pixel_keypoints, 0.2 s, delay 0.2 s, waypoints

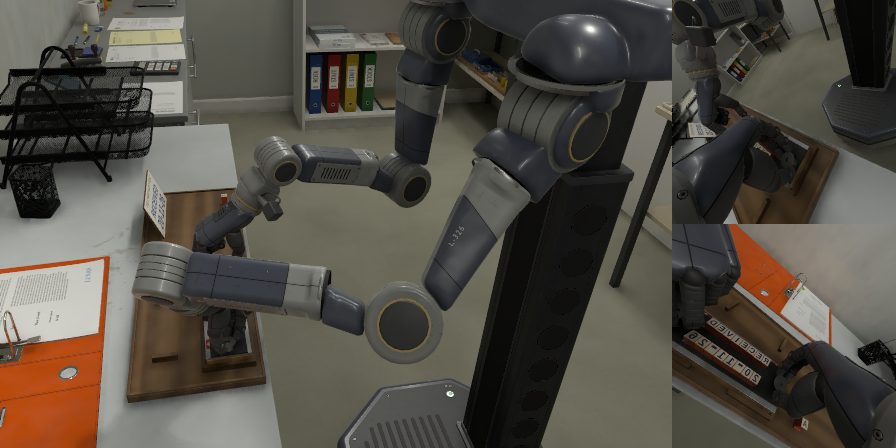R -211 89 1086, -3 85 53, -96 12 -24, 16, tips 14 31 124, 23 63 125, 6 62 125, -10 43 56, -22 42 51. L -173 184 935, -4 84 53, -32 49 -81, 17, tips 14 -31 124, 24 -63 125, 6 -62 125, -10 -42 56, -22 -42 51. Base. Camera 1461, 4 -84 -54

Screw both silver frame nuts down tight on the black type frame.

R381488497391572493380571504t504525490i498488496m500488495r500500500l501499501 L387581501387676510398665493t502479493i498510496m500510496r501500501l500500500 B500500500
